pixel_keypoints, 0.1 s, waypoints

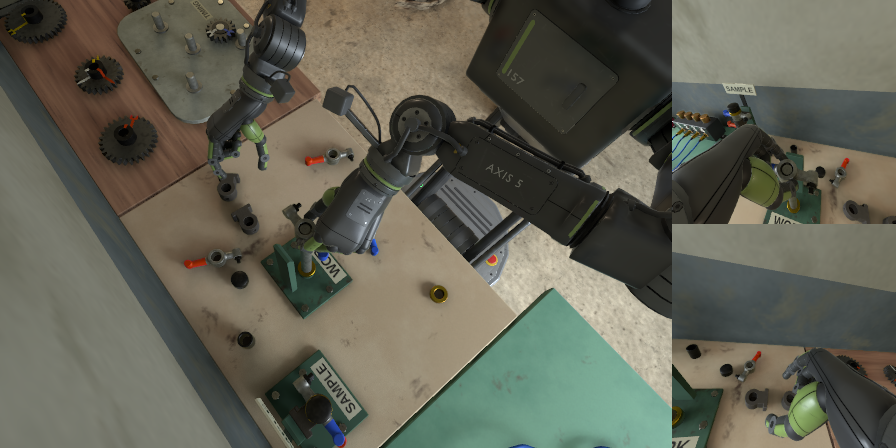R -168 -99 745, 7 72 70, -96 24 -15, 36, tips 15 12 124, 15 82 125, 6 44 74, -10 41 66, -21 39 59. L -43 9 602, -52 19 83, 29 -88 38, 14, tips 16 -26 124, 15 -65 125, 7 -45 63, -11 -42 56, -22 -42 51. Camera 796, 6 -37 -93

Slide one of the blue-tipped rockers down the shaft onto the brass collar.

R388324501419410500391420501t500502500i500496500m500500500r500499500l500500500 L513500568471513552468530561t501485496i502514495m500500500r500500500l501501501
